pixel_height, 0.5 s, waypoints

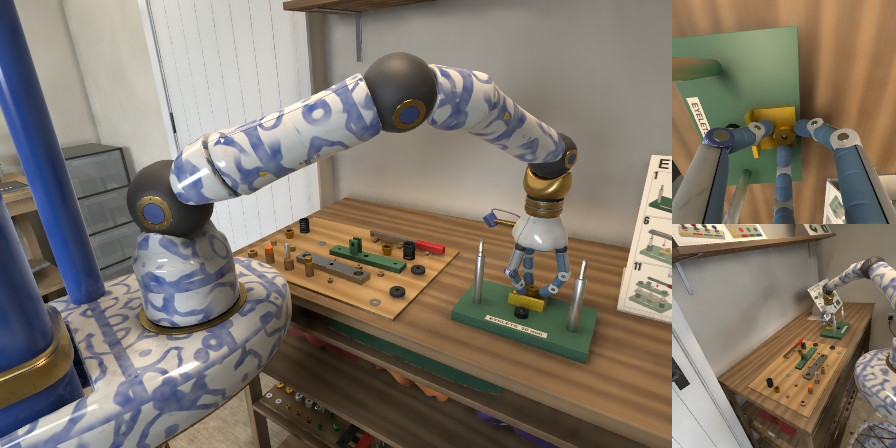R 349 415 660, 0 100 1, 95 -1 31, 28, tips 0 -22 147, 19 11 147, -19 11 147. Base. Camera 464, -2 38 93, 100 6 0

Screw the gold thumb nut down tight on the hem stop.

R530284050500496500490t500506500i495497500m505497500 B500500500
